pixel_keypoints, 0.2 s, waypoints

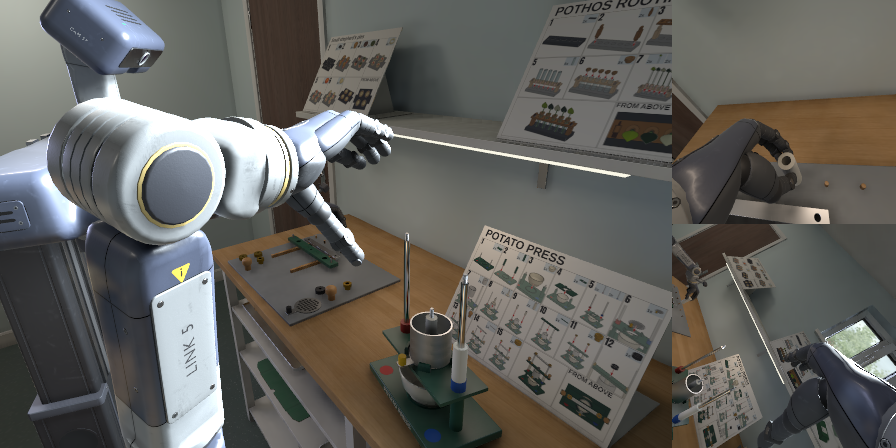R 22 -22 423, 61 48 63, 10 -84 54, 96, tips 15 -12 123, 21 106 124, 4 106 125, -13 107 122, -28 104 102. L 11 25 1515, 40 91 12, -54 34 -77, 17, tips 15 -30 124, 24 -64 125, 7 -62 125, -10 -41 58, -22 -41 52. Base. Camera 675, -6 -93 -37

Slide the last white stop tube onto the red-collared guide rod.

R437357500 L489464500500511504504507496t501492498i499505499m500504499r500500500l500500499 B500500500
